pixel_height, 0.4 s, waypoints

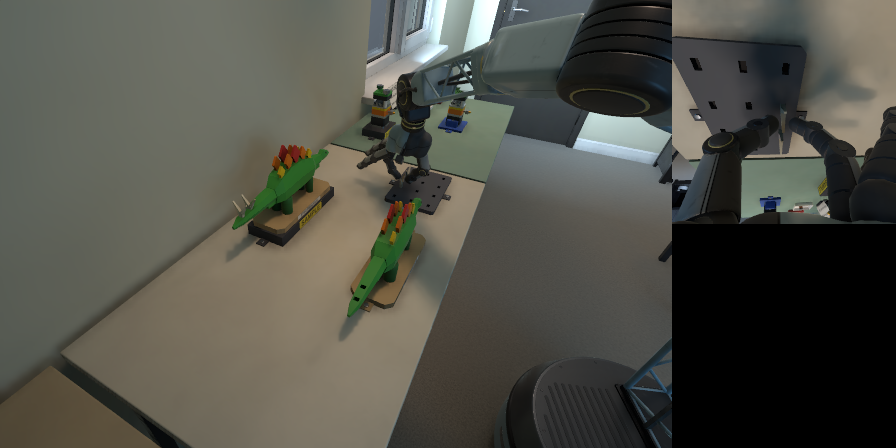R 211 520 913, 5 96 26, -89 -8 44, 12, tips 0 -19 176, 30 125 157, 0 17 178, -30 125 157. Base. Camera 569, 2 61 79, 100 -2 0

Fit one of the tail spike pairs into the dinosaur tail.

R403174048500500500496t500503500i500500500m500497500r500500500 B500500500
